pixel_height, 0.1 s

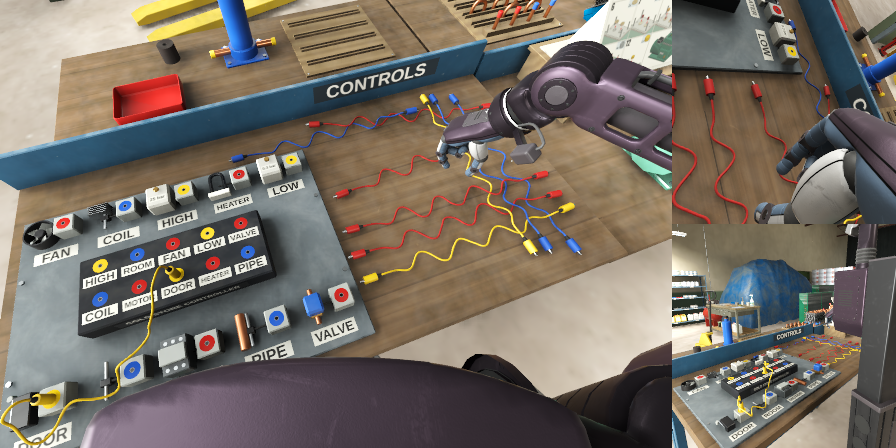R 209 420 333, 19 98 -7, -81 20 55, 16, tips 13 19 104, 13 59 105, 5 37 62, -8 34 55, -18 33 50. Base. Head 0 62. Camera 607, 0 88 47, 100 0 0

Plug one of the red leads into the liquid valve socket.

R491154187516514490499t500500500i500500500m500500500r500500500l500500499 B500500500 E501500
